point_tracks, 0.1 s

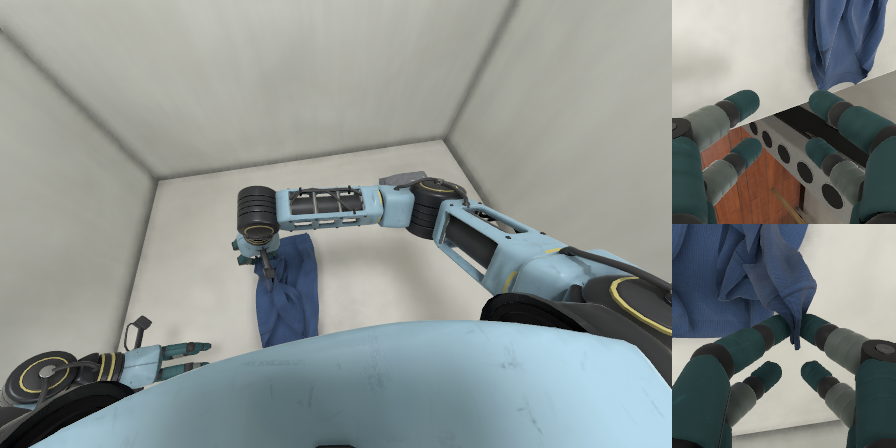R -193 71 558, -30 41 86, -88 23 -42, 0, tips 18 -1 131, 19 15 131, -19 20 131, -19 -9 131. L -306 298 496, 60 29 75, 77 -44 -45, 30, tips 19 23 131, 19 -23 131, -19 -24 131, -19 24 131. Base. Camera 1480, 0 -50 -87
0: (257.6, 233.8, 0.454)
1: (261.5, 250.2, 0.562)
2: (253.3, 252.5, 0.554)
3: (0.018, -0.001, 0.131)
4: (0.019, 0.015, 0.131)
5: (-0.019, 0.020, 0.131)
6: (-0.019, -0.009, 0.131)
10: (126.6, 368.1, 0.407)
11: (202.5, 355.5, 0.485)
12: (191.3, 359.4, 0.508)
13: (0.019, 0.023, 0.131)
14: (0.019, -0.023, 0.131)
15: (-0.019, -0.024, 0.131)
16: (-0.019, 0.024, 0.131)
base: (0.000, 0.000, 0.000)

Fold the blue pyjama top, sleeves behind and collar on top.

0: (267.3, 228.8, 0.468)
1: (272.3, 246.0, 0.577)
2: (264.2, 247.0, 0.571)
3: (0.018, 0.028, 0.109)
4: (0.019, -0.031, 0.095)
6: (-0.019, -0.010, 0.131)
10: (126.6, 368.1, 0.407)
11: (202.4, 355.5, 0.485)
12: (191.2, 359.4, 0.508)
13: (0.019, 0.024, 0.131)
